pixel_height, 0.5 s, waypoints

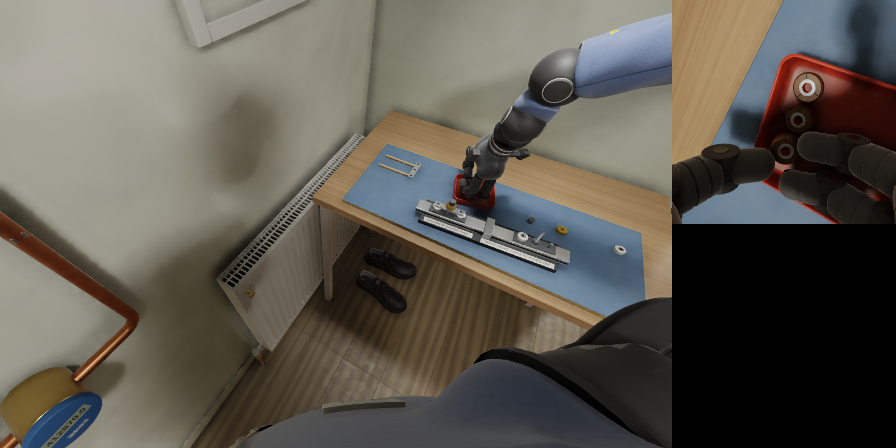R 377 569 609, 2 93 36, -4 36 -93, 9, tips 0 -18 159, 15 19 161, -15 7 160. Base. Camera 607, 1 78 62, 100 -1 0

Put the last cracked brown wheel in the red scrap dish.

R465182032500500500501t500500500i500501500m500502500 B500500500
